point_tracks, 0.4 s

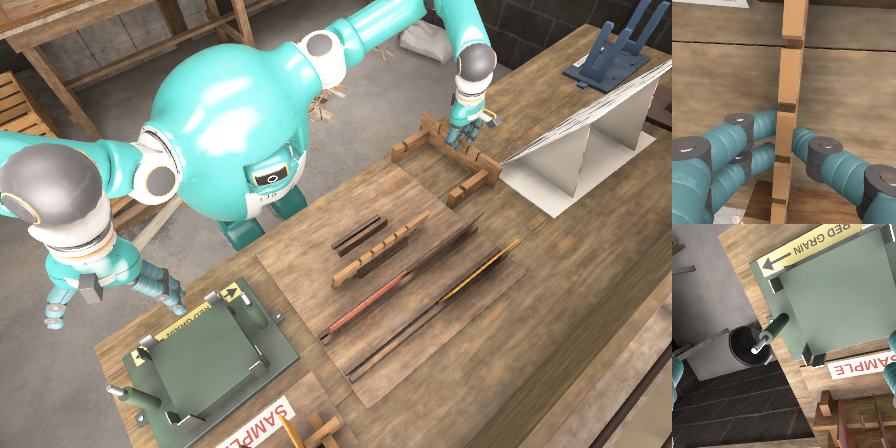R -292 115 499, -19 64 74, 94 -11 33, 126, tips 0 -75 146, 12 74 147, -12 74 147. L 315 -207 930, 17 48 86, -77 60 -19, 3, tips 0 11 145, 12 -8 147, -12 -9 146. Base. Camera 742, -7 -57 -82
0: (92.4, 257.6, 0.410)
1: (55.2, 318.7, 0.475)
2: (177.4, 298.7, 0.523)
3: (0.000, -0.075, 0.146)
4: (0.012, 0.074, 0.147)
5: (-0.012, 0.074, 0.147)
10: (466.8, 105.2, 0.827)
11: (456.8, 143.6, 0.928)
12: (463.3, 138.5, 0.932)
13: (0.000, 0.011, 0.145)
14: (0.012, -0.008, 0.147)
15: (-0.012, -0.009, 0.146)
base: (0.000, 0.000, 0.000)

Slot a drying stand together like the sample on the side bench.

0: (92.6, 257.4, 0.410)
1: (55.3, 318.5, 0.475)
2: (177.5, 298.6, 0.524)
10: (466.0, 107.0, 0.835)
11: (456.4, 145.2, 0.936)
12: (461.9, 140.8, 0.940)
13: (0.000, -0.009, 0.135)
14: (0.012, 0.011, 0.138)
15: (-0.012, 0.006, 0.138)
